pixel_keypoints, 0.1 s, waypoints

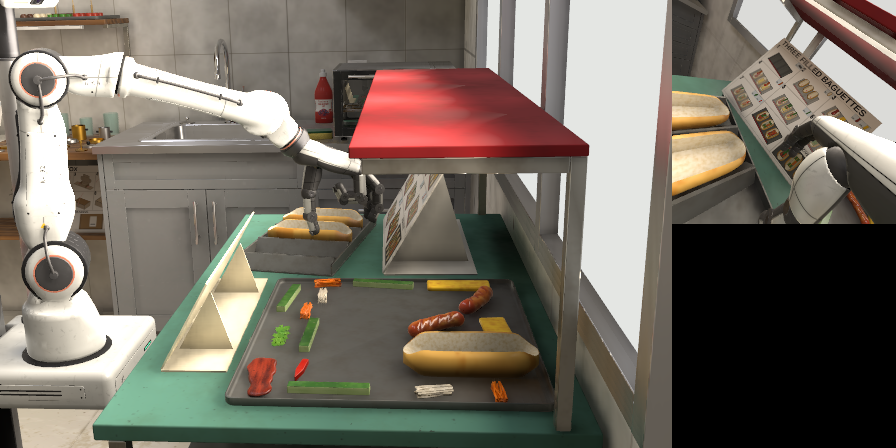R 13 -11 1681, 15 94 29, 93 -24 28, 106, tips 21 3 177, 34 131 178, 9 130 178, -14 57 94, -30 55 84. Base. Camera 540, -2 -96 -27

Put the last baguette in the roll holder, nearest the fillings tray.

R505424443487517458544500437t500500500i500500500m500500500r500500500l500500500 B500500500
